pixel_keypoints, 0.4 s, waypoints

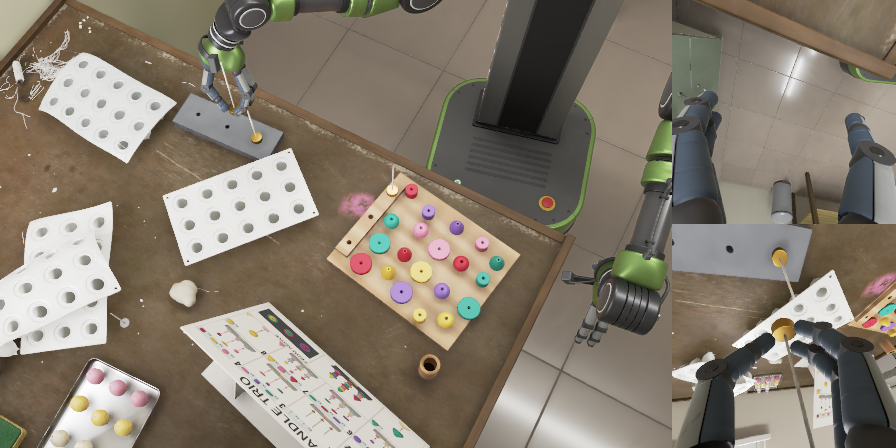R -211 -241 1377, 7 73 68, 96 12 -24, 17, tips 0 -18 145, 12 19 147, -12 13 145. L 483 147 1276, 6 38 93, 28 -90 35, 126, tips 0 75 145, 12 -74 147, -12 -74 147. Camera 1357, -6 -38 -92

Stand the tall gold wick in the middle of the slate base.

R374249566378322562386324564t500506498i500493498m500498499 L773587500
